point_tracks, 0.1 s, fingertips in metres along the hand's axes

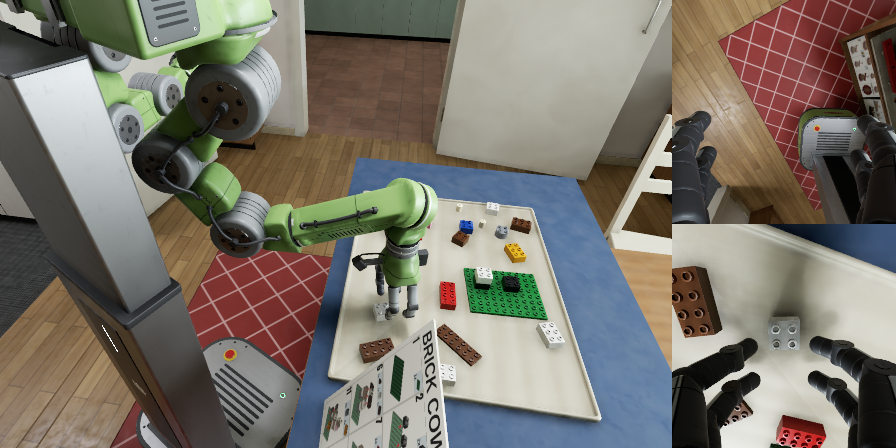R 119 159 847, -1 76 65, -17 -64 75, 46, tips 18 -31 146, 18 31 146, -18 31 147, -18 -31 147. L -356 -359 1316, -1 76 65, 81 39 -44, 126, tips 18 74 147, 18 -74 147, -18 -74 147, -18 74 147. Base. Camera 1580, 1 -76 -65
0: (398.9, 258.8, 0.770)
1: (397.0, 312.5, 0.823)
2: (388.2, 287.6, 0.872)
3 thumb: (0.018, -0.031, 0.146)
4 index: (0.018, 0.031, 0.146)
5 middle: (-0.018, 0.031, 0.147)
6 ring: (-0.018, -0.031, 0.147)
10: (217.9, 74.0, 1.238)
11: (240.4, 117.5, 1.283)
12: (209.2, 105.2, 1.348)
13 thumb: (0.018, 0.074, 0.147)
14 index: (0.018, -0.074, 0.147)
15 middle: (-0.018, -0.074, 0.147)
16 ring: (-0.018, 0.074, 0.147)
base: (0.000, 0.000, 0.000)

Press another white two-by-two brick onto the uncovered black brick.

0: (398.5, 258.9, 0.770)
1: (396.6, 312.5, 0.823)
2: (387.9, 287.6, 0.873)
6 ring: (-0.018, -0.032, 0.147)
10: (217.8, 74.0, 1.238)
11: (240.3, 117.5, 1.283)
12: (209.1, 105.3, 1.348)
